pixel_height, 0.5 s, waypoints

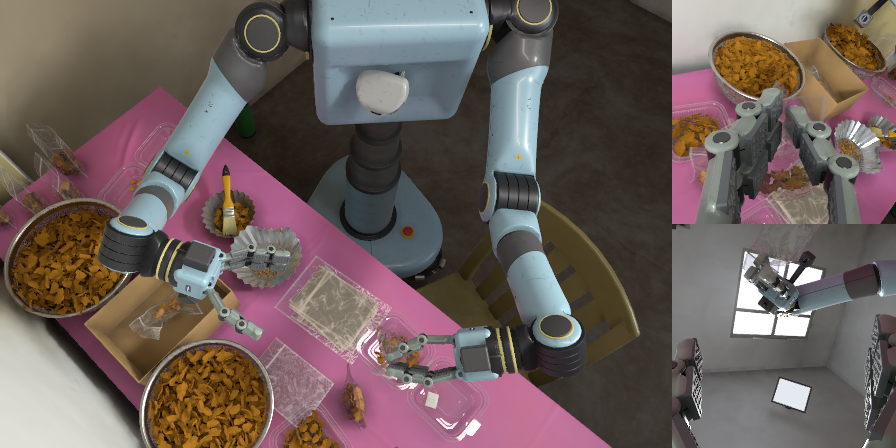R -93 729 231, 94 21 -28, 22 25 94, 104. L 81 769 143, -94 32 -4, -16 -34 93, 3. Camera 1081, 0 90 43, 100 0 0

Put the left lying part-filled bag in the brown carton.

R308286398522494470500 L375312402459523548501
